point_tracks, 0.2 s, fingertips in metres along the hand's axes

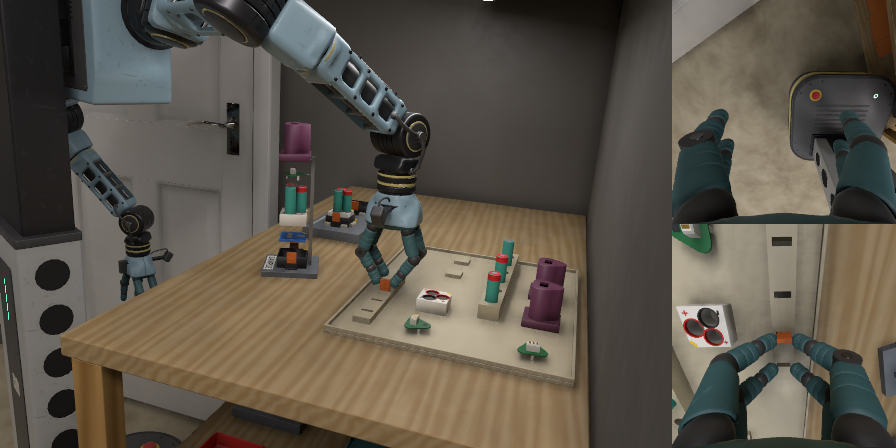R 85 78 945, -4 96 27, -92 -14 35, 13, tips 19 -14 131, 19 16 131, -19 15 131, -19 -14 131. L -503 203 1541, -5 96 27, 64 24 -73, 112, tips 19 66 131, 19 -66 131, -19 -66 131, -19 66 131. Base. Camera 1224, 5 -96 -27
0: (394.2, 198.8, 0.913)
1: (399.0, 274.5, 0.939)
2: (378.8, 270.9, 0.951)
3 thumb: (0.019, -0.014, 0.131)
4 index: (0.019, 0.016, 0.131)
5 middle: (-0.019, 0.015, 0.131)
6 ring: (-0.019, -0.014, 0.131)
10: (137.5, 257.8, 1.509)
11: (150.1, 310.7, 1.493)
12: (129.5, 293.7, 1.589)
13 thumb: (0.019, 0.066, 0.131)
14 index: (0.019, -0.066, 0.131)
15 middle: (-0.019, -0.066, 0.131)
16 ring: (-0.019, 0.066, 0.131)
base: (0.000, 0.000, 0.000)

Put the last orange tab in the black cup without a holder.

0: (395.2, 185.6, 0.909)
1: (395.9, 261.3, 0.938)
2: (383.7, 259.3, 0.945)
3 thumb: (0.019, -0.011, 0.130)
4 index: (0.019, 0.012, 0.130)
5 middle: (-0.019, 0.012, 0.130)
6 ring: (-0.019, -0.011, 0.130)
10: (137.5, 257.8, 1.509)
11: (150.2, 310.7, 1.493)
12: (129.5, 293.7, 1.589)
base: (0.000, 0.000, 0.001)
